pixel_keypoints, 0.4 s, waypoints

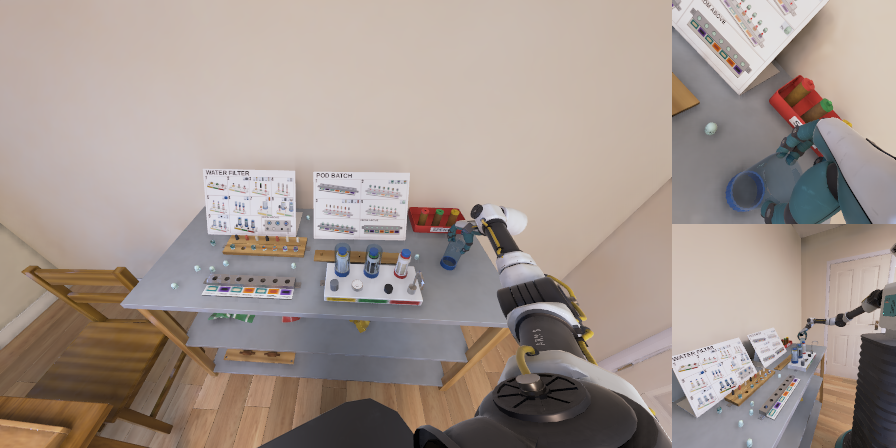R 458 77 845, 0 77 64, -20 -63 75, 49, tips 15 13 124, 24 77 125, 6 76 125, -10 40 64, -21 39 57. Base. Head -22 40. Camera 723, 0 -76 -64

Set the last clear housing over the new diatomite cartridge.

R633482477626529485617514473t503536491i498481496m499481494r500500496l500501496 B500500500 E500500
